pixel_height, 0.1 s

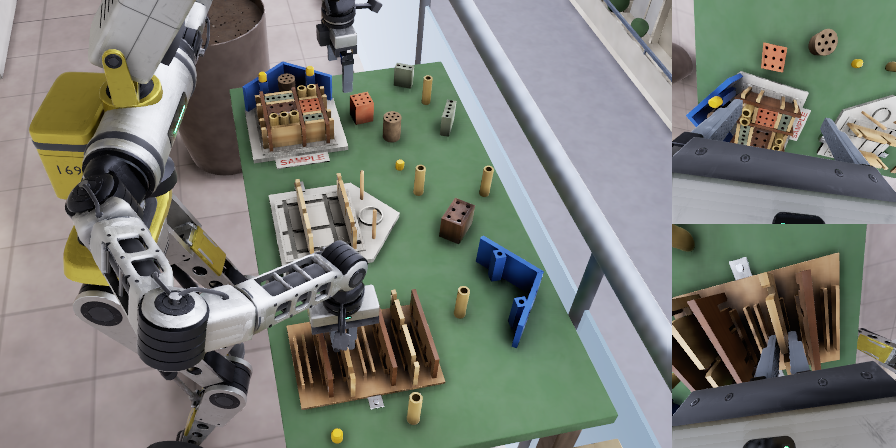R -4 1060 687, 0 100 0, -98 0 -19, 14. L -6 940 1300, 0 100 0, 27 -1 -96, 110. Base. Camera 1112, -1 74 67, 100 2 0

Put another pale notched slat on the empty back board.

R342341052500500500486 B500500500
